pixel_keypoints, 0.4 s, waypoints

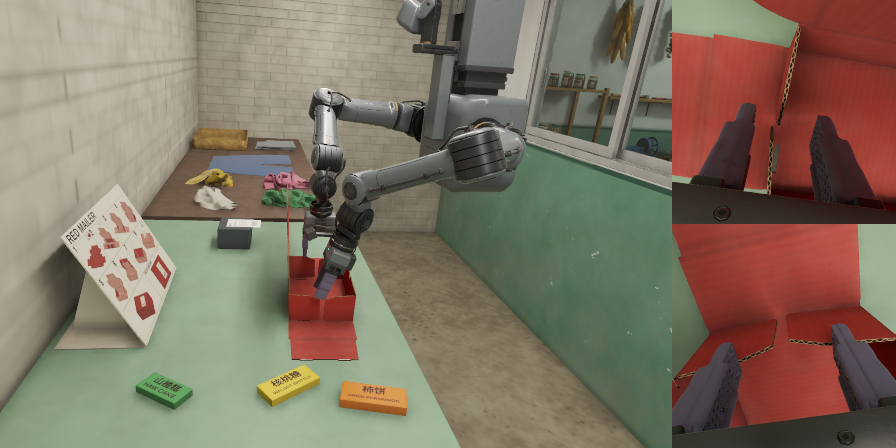R -53 86 1448, -7 94 32, 99 4 9, 70. L -38 163 1208, -41 87 27, -7 -33 94, 43. Base. Camera 643, 7 -94 -32

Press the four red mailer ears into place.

R484486501469541501495543501 L501567518482621508484632528 B500500500
